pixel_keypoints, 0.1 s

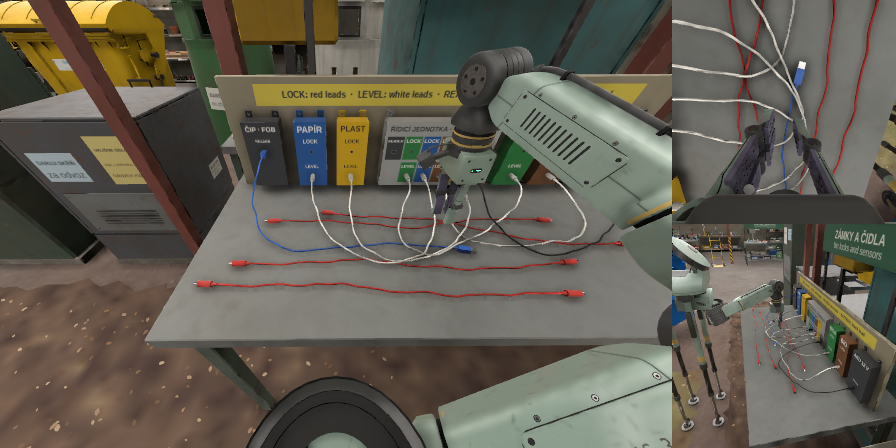R 241 -28 487, 7 74 67, 3 67 -74, 23. Base. Head 0 42. Camera 408, 0 -74 -67

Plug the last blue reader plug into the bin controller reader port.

R650414487627482487633500487
